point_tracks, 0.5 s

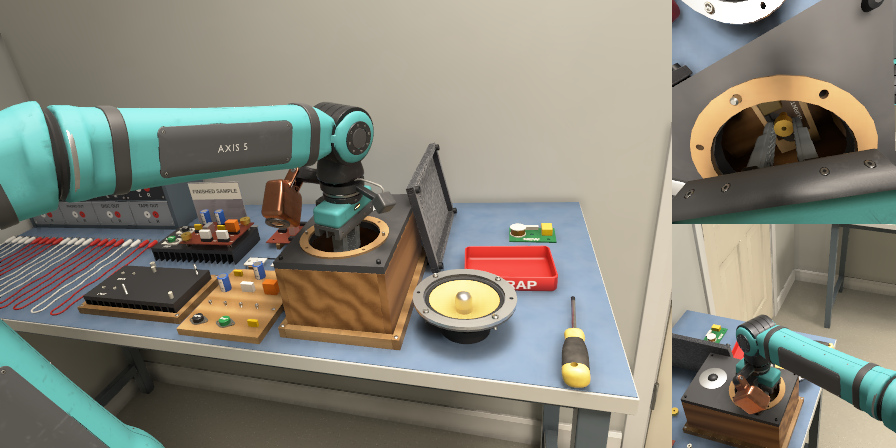R 21 63 775, 8 88 46, -52 43 -74, 24. Camera 476, -15 -90 -42
0: (342.2, 195.7, 0.720)
1: (353.6, 253.4, 0.792)
2: (340.8, 266.2, 0.759)

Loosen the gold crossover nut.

0: (342.9, 193.0, 0.729)
1: (339.2, 253.2, 0.800)
2: (356.5, 266.1, 0.751)
